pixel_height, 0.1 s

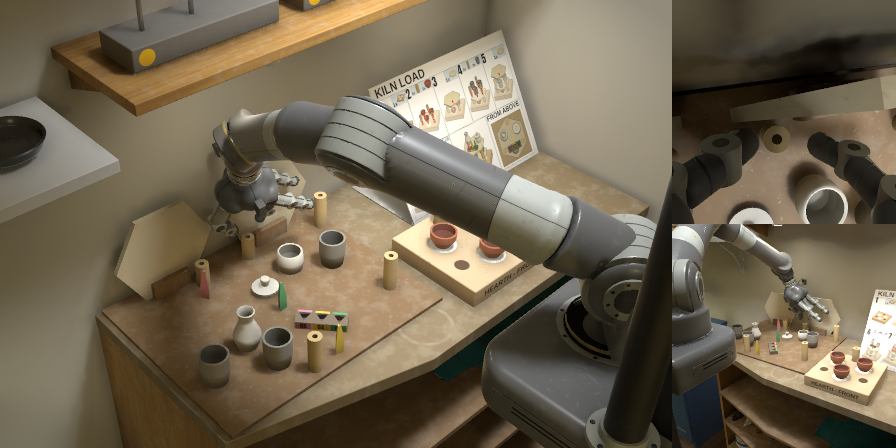R -166 1063 1408, -6 91 40, 85 -17 50, 37, tips 0 -32 176, 30 121 160, 0 29 178, -30 122 160. Base. Camera 1163, 0 60 80, 100 -1 0

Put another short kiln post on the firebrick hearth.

R246220101500500501501t500500500i500504496m500501500r500503497 B500500500
